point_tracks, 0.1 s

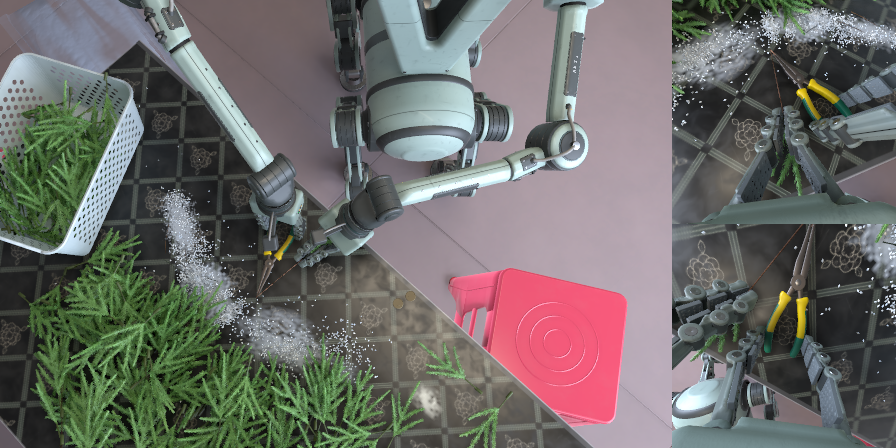R -106 6 1111, -2 33 94, -95 -30 8, 54. L -60 64 1093, -57 43 70, -61 -79 -1, 3. Camera 1095, 0 -26 -97
0: (276.8, 204.1, 0.998)
1: (298.9, 231.6, 1.108)
2: (263.7, 220.2, 1.114)
10: (339.9, 229.7, 1.010)
11: (300.8, 251.2, 1.093)
12: (307.9, 260.4, 1.093)

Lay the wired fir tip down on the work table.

0: (276.3, 204.1, 0.998)
1: (301.0, 232.5, 1.108)
2: (260.6, 219.3, 1.115)
10: (340.1, 229.9, 1.011)
11: (301.5, 251.8, 1.095)
12: (307.8, 259.9, 1.095)
